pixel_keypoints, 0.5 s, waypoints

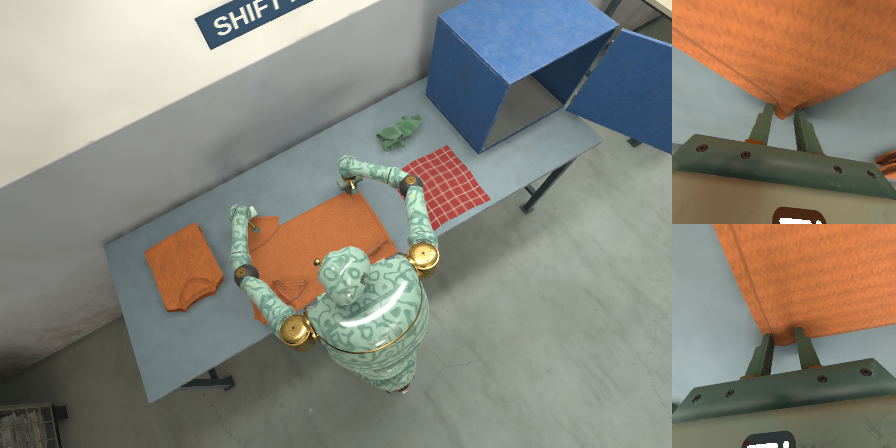R 71 -163 1730, 10 38 92, -87 48 -11, 31. L -414 -28 1730, -7 5 100, -86 50 -9, 30. Base. Camera 1547, -11 -38 -92

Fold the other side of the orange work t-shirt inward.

R511429502516445501509451502 L408487502408493502416488501 B500500500
